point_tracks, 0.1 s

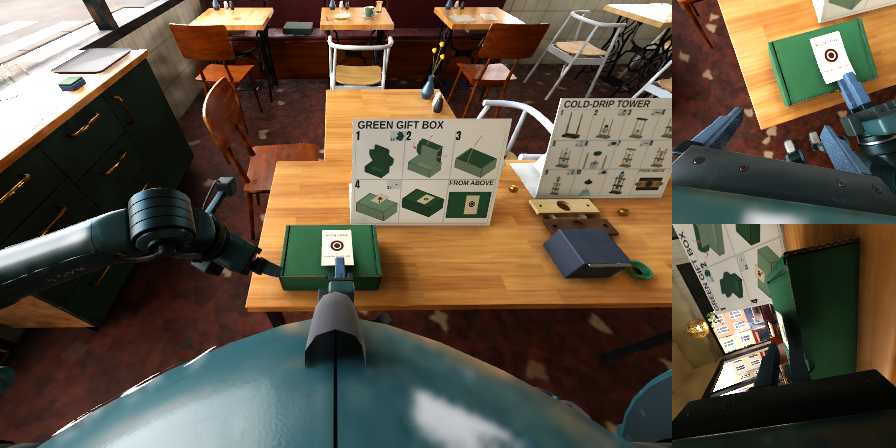R 9 97 601, -1 -58 81, 0 81 58, 14. L -161 63 499, 19 32 93, 87 38 -31, 108. Base. Head 0 50. Camera 617, 0 -64 -77
0: (340.0, 309.9, 0.503)
1: (338.9, 259.8, 0.591)
2: (338.7, 270.5, 0.611)
10: (210.1, 239.6, 0.388)
11: (277.0, 271.0, 0.479)
12: (225.2, 242.5, 0.519)
base: (0.000, 0.000, 0.000)
head: (-0.001, 0.872)

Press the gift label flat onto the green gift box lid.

0: (340.2, 314.2, 0.496)
1: (338.9, 262.8, 0.584)
2: (338.8, 273.6, 0.604)
10: (210.2, 239.7, 0.388)
11: (277.1, 271.0, 0.479)
12: (225.3, 242.6, 0.519)
